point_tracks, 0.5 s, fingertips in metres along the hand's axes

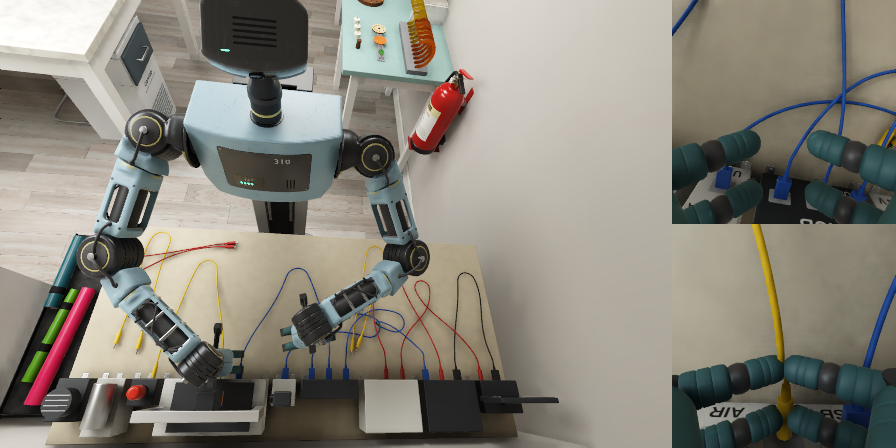R -310 381 843, -12 40 91, 99 2 13, 0, tips 19 -6 108, 19 7 107, -19 10 107, -19 -9 107. L -78 307 831, -13 45 89, 97 -14 21, 26, tips 19 21 109, 19 -21 109, -19 -21 109, -19 22 109. Base. Camera 984, 13 -45 -88
0: (212.0, 361.8, 0.734)
1: (218.7, 361.3, 0.842)
2: (226.3, 361.1, 0.844)
3 thumb: (0.019, -0.006, 0.108)
4 index: (0.019, 0.007, 0.107)
5 middle: (-0.019, 0.010, 0.107)
6 ring: (-0.019, -0.009, 0.107)
10: (308.5, 330.0, 0.725)
11: (314.6, 334.2, 0.836)
12: (297.8, 337.8, 0.826)
13 thumb: (0.019, 0.021, 0.109)
14 index: (0.019, -0.021, 0.109)
15 middle: (-0.019, -0.021, 0.109)
16 ring: (-0.019, 0.022, 0.109)
base: (0.000, 0.000, 0.000)

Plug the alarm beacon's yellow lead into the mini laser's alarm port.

0: (211.9, 364.1, 0.733)
1: (218.7, 363.2, 0.841)
2: (226.2, 363.0, 0.843)
3 thumb: (0.019, -0.001, 0.104)
4 index: (0.019, -0.001, 0.102)
5 middle: (-0.019, 0.002, 0.102)
6 ring: (-0.019, -0.001, 0.102)
10: (308.4, 331.2, 0.725)
11: (314.5, 335.2, 0.836)
12: (297.8, 338.8, 0.826)
13 thumb: (0.019, 0.022, 0.109)
14 index: (0.019, -0.022, 0.109)
16 ring: (-0.019, 0.021, 0.109)
